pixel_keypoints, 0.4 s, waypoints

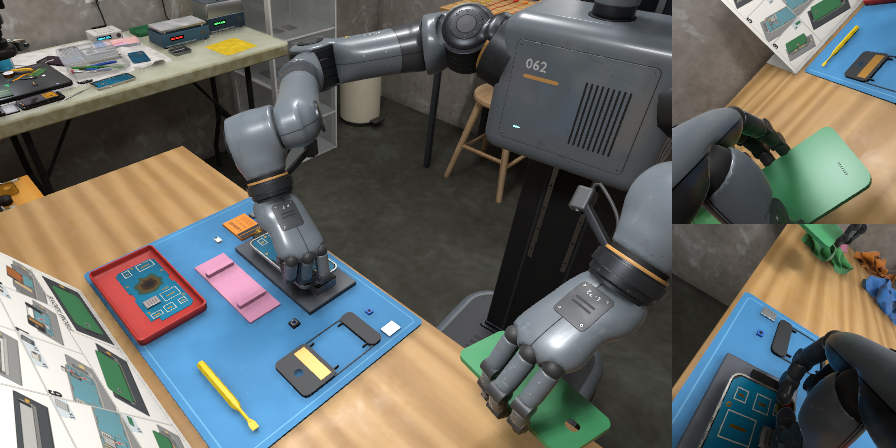R -49 80 749, -3 75 66, 53 57 -63, 0, tips 17 37 108, 25 55 109, 6 45 63, -14 43 56. L 202 163 516, 1 79 61, 89 -29 36, 67, tips 17 -6 124, 27 -90 125, 6 -90 124, -16 -90 121. Camera 1355, -1 -79 -61

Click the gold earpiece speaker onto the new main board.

R466491505t502510495i499491494m500500500r500500500 L720610500714709495665751506t500487500i502506500m500504500r498501500
